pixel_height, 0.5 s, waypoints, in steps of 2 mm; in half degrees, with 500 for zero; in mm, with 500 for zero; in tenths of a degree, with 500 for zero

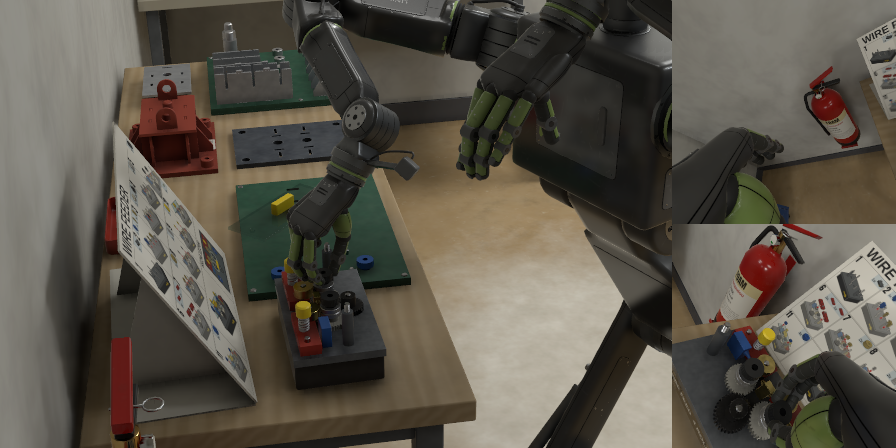R -48 799 1343, 0 100 1, -79 0 -61, 16, tips 15 33 123, 24 63 124, 5 64 125, -10 40 64, -21 39 57. L 169 487 1067, 0 100 0, 85 0 53, 96, tips 15 12 123, 21 -106 124, 4 -106 125, -13 -107 122, -28 -104 102. Base. Camera 1766, -2 47 88, 100 4 0

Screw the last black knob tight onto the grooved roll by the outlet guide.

R322272484501631499485t502519494i498493498m501490496r500500495l500501496 L510148639 B500500500
